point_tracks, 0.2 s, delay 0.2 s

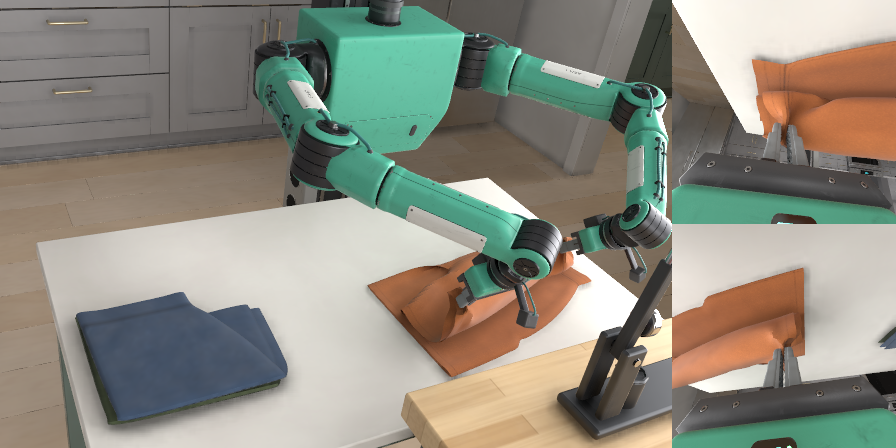R 229 132 1297, -35 45 82, -86 18 -47, 4. L 494 49 1571, -44 22 87, -86 16 -47, 10. Base. Camera 885, 12 -84 -53
0: (502.0, 271.1, 1.198)
1: (470.5, 296.7, 1.302)
2: (459.9, 299.7, 1.291)
10: (609.1, 233.9, 1.466)
11: (561.4, 247.0, 1.564)
12: (571.3, 244.5, 1.578)
base: (0.000, 0.000, 0.000)

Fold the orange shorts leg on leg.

0: (501.9, 290.9, 1.207)
1: (470.0, 312.6, 1.312)
2: (458.9, 315.9, 1.300)
10: (609.0, 244.6, 1.471)
11: (561.4, 253.3, 1.571)
12: (569.8, 251.1, 1.582)
